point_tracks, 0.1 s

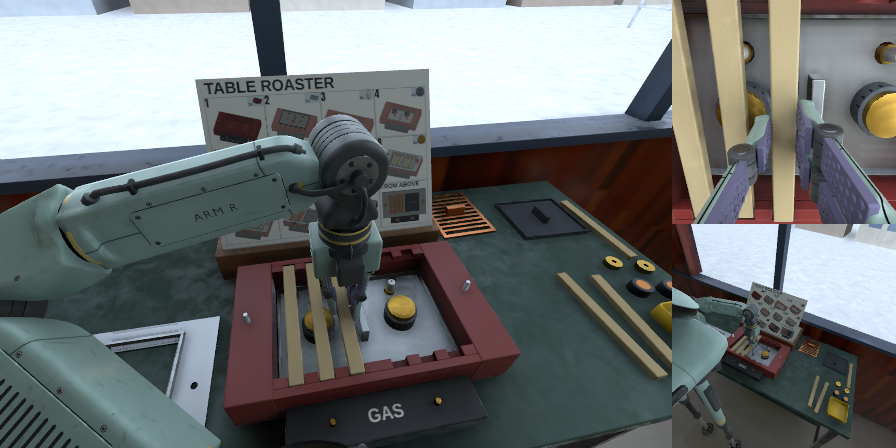R 11 120 458, 0 76 65, 98 -12 13, 19. Base. Camera 478, 0 -76 -65
0: (343.2, 246.1, 0.380)
1: (329.6, 302.9, 0.456)
2: (354.5, 299.1, 0.461)
base: (0.000, 0.000, 0.000)

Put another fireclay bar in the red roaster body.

0: (343.0, 248.4, 0.382)
1: (333.0, 303.9, 0.459)
2: (351.0, 301.1, 0.462)
